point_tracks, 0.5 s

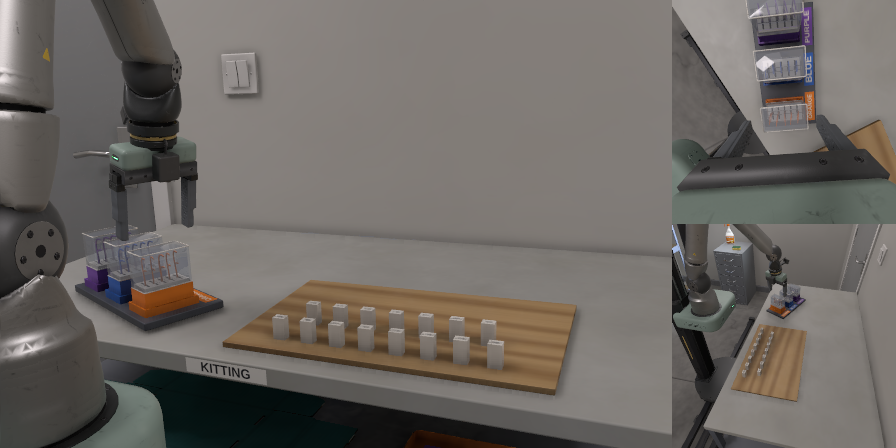R -261 0 987, -7 93 35, 75 -18 63, 92. Base. Camera 359, -5 -97 -23
0: (152.8, 142.6, 0.945)
1: (118.1, 230.6, 0.951)
2: (189.1, 216.4, 1.022)
base: (0.000, 0.000, 0.000)

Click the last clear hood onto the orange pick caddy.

0: (152.9, 148.9, 0.947)
1: (118.5, 236.7, 0.954)
2: (189.4, 221.9, 1.025)
